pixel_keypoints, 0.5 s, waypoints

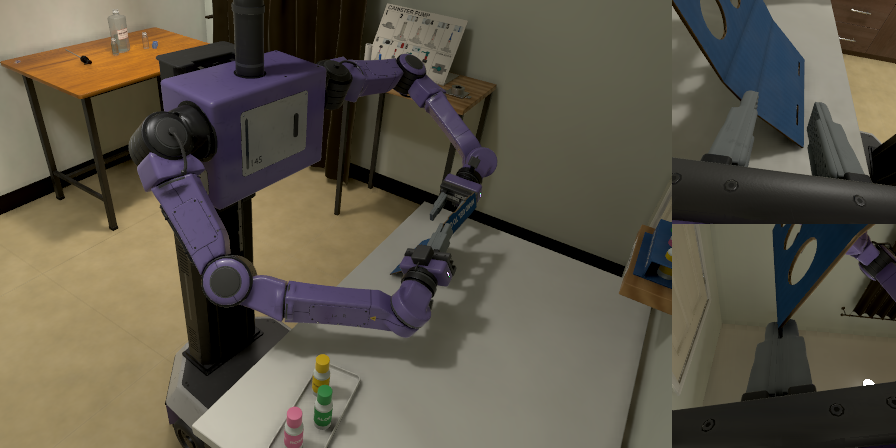R 228 16 1080, 46 -72 52, -79 -8 60, 2. L 269 -15 1293, -55 72 -42, -82 -37 43, 44. Base. Camera 792, 7 -82 -57

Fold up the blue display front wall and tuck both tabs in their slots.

R586576500611511503603510499 L623443495593488493610499498 B500500500
